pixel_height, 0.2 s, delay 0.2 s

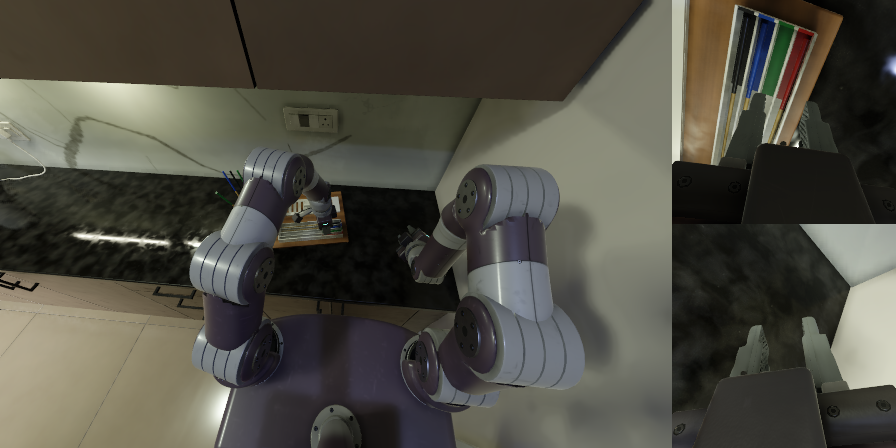R 234 620 405, 8 58 81, 62 -67 41, 34. L -40 699 489, 5 99 11, 22 10 -97, 34. Base. Head 5 54. Camera 944, 0 81 59, 100 0 0

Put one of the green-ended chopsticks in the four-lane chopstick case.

R406233324500500500500 L308221289533454484500 B500500500
